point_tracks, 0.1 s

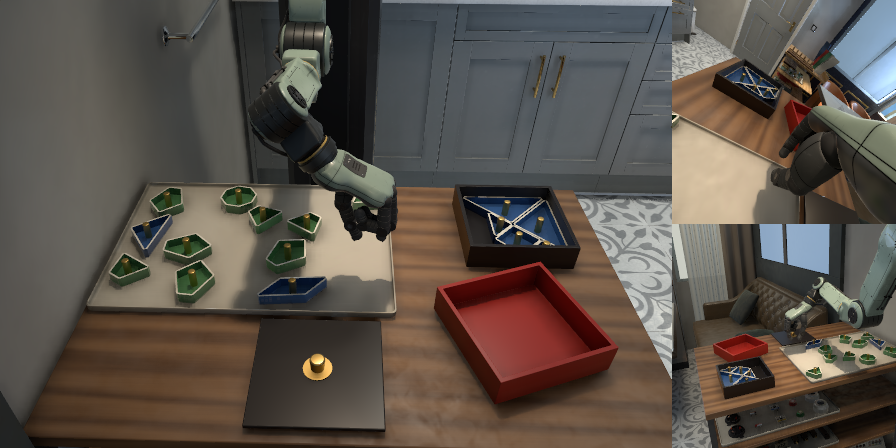R 56 13 963, 7 79 61, 98 5 -18, 10, tips 19 36 149, 21 77 151, 7 53 90, -13 48 80. Camera 707, 0 -79 -62
0: (365.2, 170.7, 0.890)
1: (359.2, 230.0, 0.966)
2: (376.7, 231.0, 0.961)
3: (0.019, 0.036, 0.149)
4: (0.021, 0.077, 0.151)
5: (0.007, 0.053, 0.090)
6: (-0.013, 0.048, 0.080)

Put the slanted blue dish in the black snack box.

0: (333.6, 178.4, 0.873)
1: (329.5, 238.2, 0.949)
2: (347.1, 239.2, 0.944)
5: (0.008, 0.052, 0.089)
6: (-0.013, 0.048, 0.079)
